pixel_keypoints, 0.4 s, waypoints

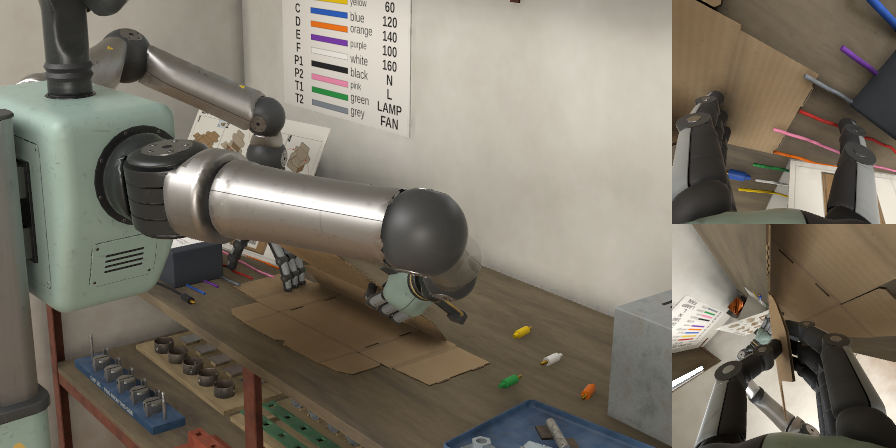R 81 110 1765, -34 17 92, -46 83 -32, 0, tips 0 -10 143, 23 6 146, 0 5 145, -23 3 145. L -142 92 2130, -5 94 33, -85 -22 49, 126, tips 0 75 145, 23 -74 147, 0 -74 147, -23 -74 147. Base. Camera 1591, -1 -96 -30

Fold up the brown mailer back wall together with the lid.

R574598504541623499541641498t500521489i500481490m500484491r500487493 L430488501397560501454588504t500499500i500508503m500507503r500507502 B500500500
